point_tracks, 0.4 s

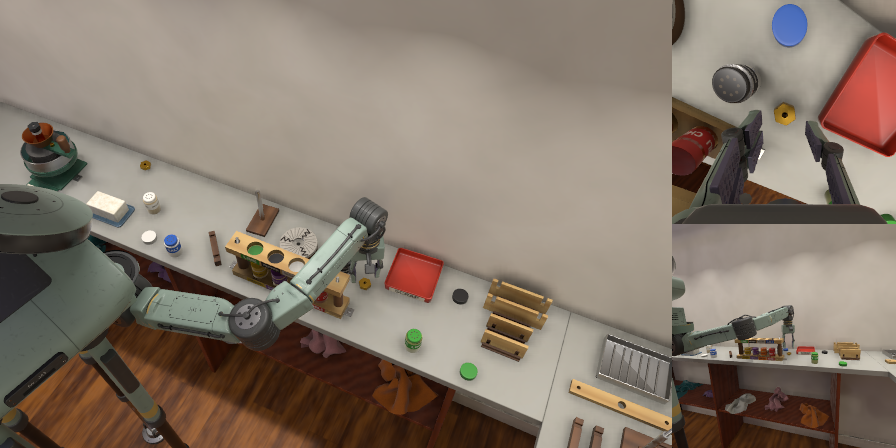R 78 129 1573, 1 60 80, 100 -5 3, 51. Base. Camera 1405, -1 -60 -80
0: (365.9, 245.5, 1.477)
1: (351.1, 271.9, 1.572)
2: (377.4, 270.4, 1.574)
base: (0.000, 0.000, 0.000)

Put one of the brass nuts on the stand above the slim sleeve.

0: (365.5, 251.8, 1.500)
1: (351.5, 278.8, 1.592)
2: (376.8, 274.3, 1.600)
